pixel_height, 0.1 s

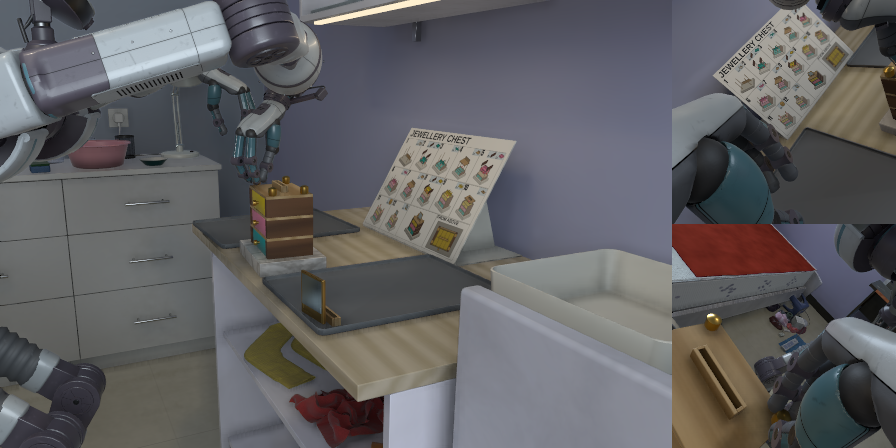R -175 203 1337, -5 100 0, -66 -3 -75, 7, tips 21 46 152, 34 73 154, 9 73 154. L -273 118 1598, 6 100 0, -100 6 8, 28, tips 22 -34 153, 34 -83 155, 9 -82 154. Base. Camera 388, 0 23 97, 100 0 0

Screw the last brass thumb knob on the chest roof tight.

R257174185501559501493t502519493i498491497m499493497 L231127270500500500501t500500500i500500500m500500500 B500500500
